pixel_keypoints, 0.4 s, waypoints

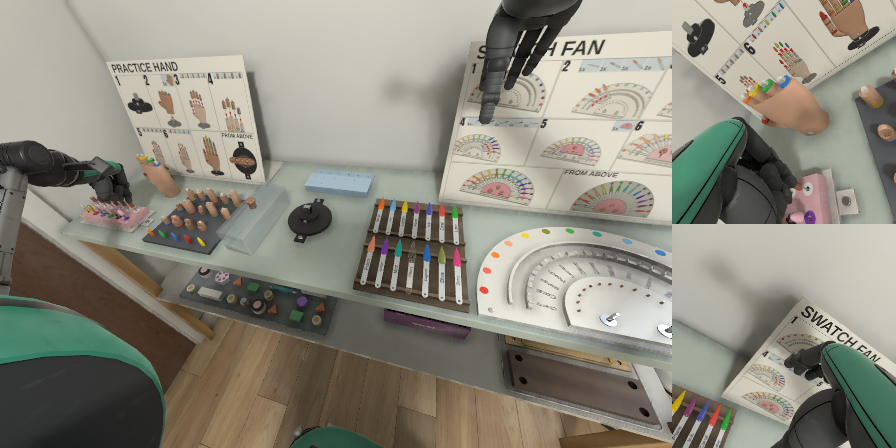R 214 -178 348, 10 69 71, 40 -68 61, 96, tips 15 -12 123, 21 106 124, 4 106 125, -13 107 122, -28 104 102. L -513 -61 607, -8 63 77, 7 78 -63, 0, tips 21 -44 80, 17 -48 125, 6 -44 75, -10 -40 67, -22 -39 60. Camera 402, -10 -69 -71

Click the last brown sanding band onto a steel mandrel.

R685138507646335506649289505 L256399496286465493290456494t500500500i499498501m500500500r501500501l501501501
